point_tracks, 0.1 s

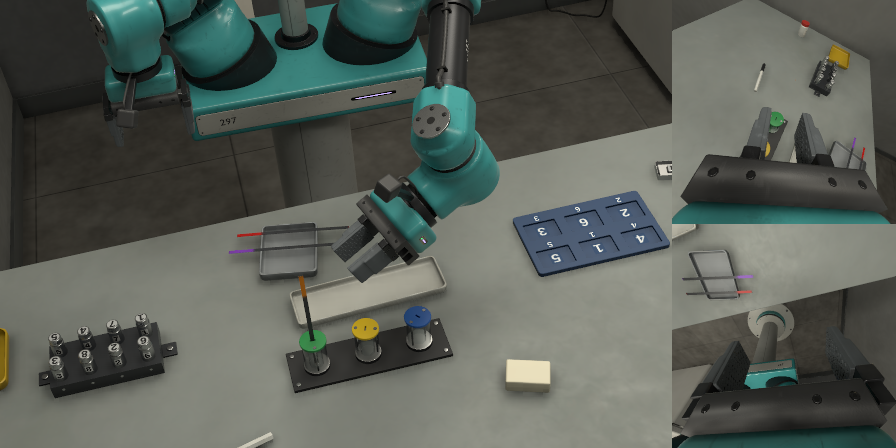R -267 -143 1551, 10 72 69, -98 18 -4, 94. L 22 47 1394, -76 65 4, -51 -63 59, 32. Camera 1186, -10 -72 -69
0: (134.1, 58.1, 1.468)
1: (191.5, 118.7, 1.553)
2: (114.3, 132.4, 1.548)
10: (421.5, 199.4, 1.389)
11: (341.7, 245.8, 1.409)
12: (362.2, 271.4, 1.379)

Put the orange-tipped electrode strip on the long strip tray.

0: (133.9, 58.3, 1.468)
1: (191.4, 118.9, 1.553)
2: (114.3, 132.6, 1.548)
10: (414.0, 216.9, 1.385)
11: (329.1, 254.0, 1.403)
12: (345.2, 280.1, 1.369)
